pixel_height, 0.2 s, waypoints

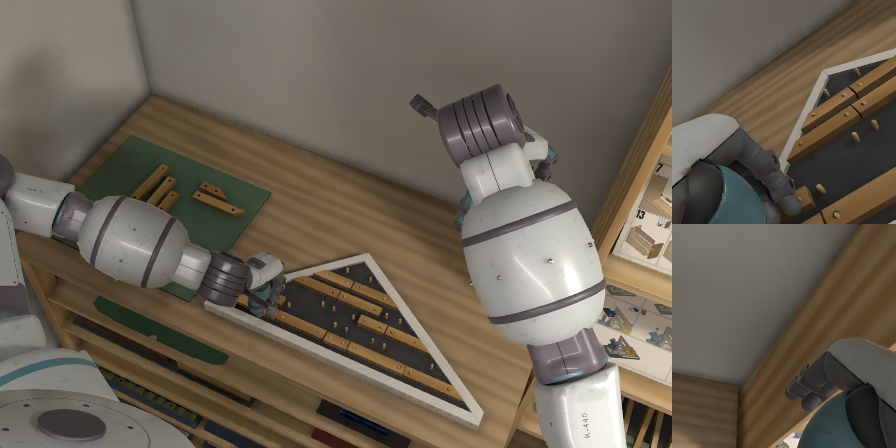R 266 823 728, 0 100 0, 78 0 62, 119, tips 21 -14 152, 30 130 154, 6 130 155. L -107 1331 870, -3 100 1, -40 0 -91, 23, tips 22 -34 154, 34 -77 155, 10 -78 155. Base. Camera 1391, 3 78 63, 100 -3 0

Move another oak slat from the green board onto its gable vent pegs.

R497195569500500500500 L261295070500500500503t500500499i500495500m500497500 B500500500
